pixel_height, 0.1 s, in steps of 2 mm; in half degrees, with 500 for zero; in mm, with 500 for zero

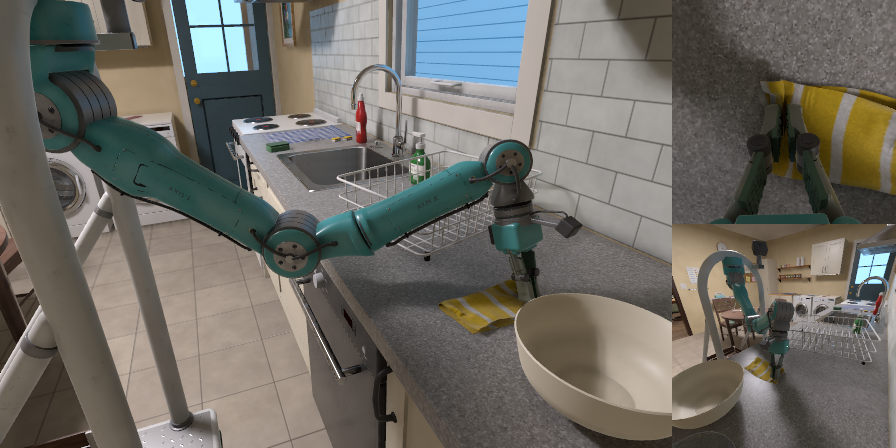R 324 410 597, 20 94 -28, -82 0 -57, 5. Camera 1339, -2 41 91, 100 4 0

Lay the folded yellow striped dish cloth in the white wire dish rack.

R528293463500500501495
